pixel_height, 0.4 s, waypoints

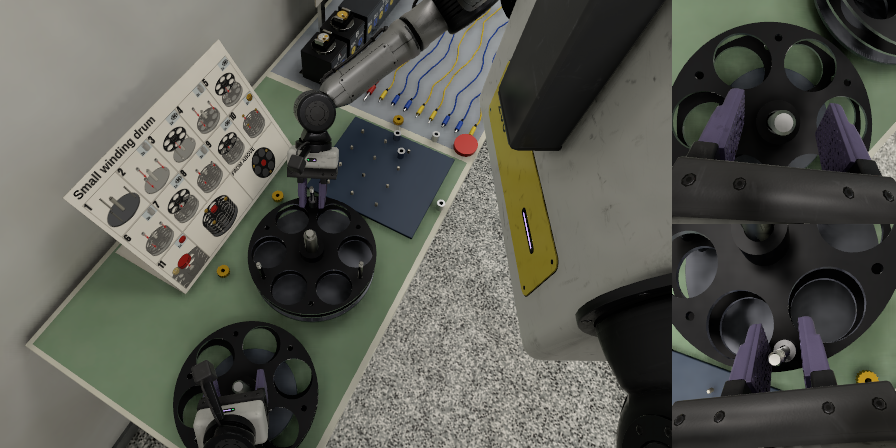R -53 771 458, -4 74 -67, -100 1 7, 27. L -162 754 100, -11 71 70, 99 0 16, 65. Base. Camera 880, -1 89 46, 100 1 0

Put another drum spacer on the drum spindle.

R332164134500480500507 L237386126 B500500500
